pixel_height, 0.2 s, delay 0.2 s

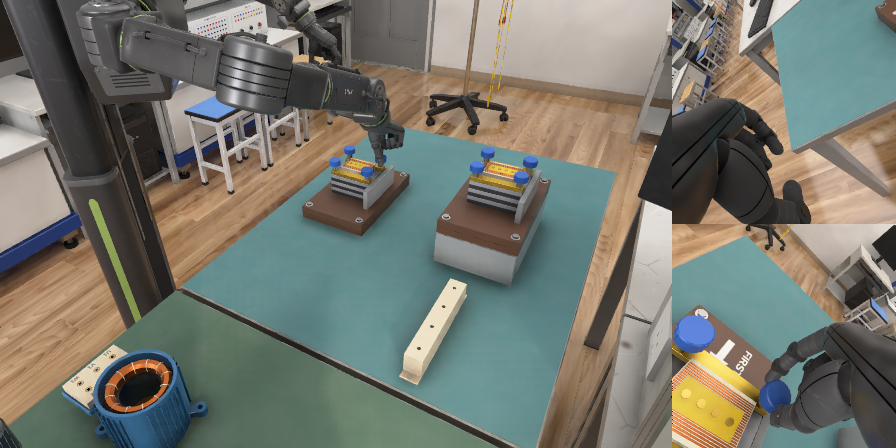R 83 509 958, 0 100 0, 56 0 83, 6, tips 3 26 105, 23 51 105, 5 38 58, -8 34 53, -18 34 47. L -46 436 1366, 0 100 0, -96 0 28, 16, tips 14 -20 90, 14 -59 92, 5 -36 62, -8 -34 55, -18 -33 50. Base. Camera 617, -2 58 81, 100 3 0

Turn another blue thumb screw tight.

R380156108500500500494t515518493i494485492m500500499r500500500l500500500 L324066181500500500499t500500500i500501500m500500500r500500500l500500499 B500500500
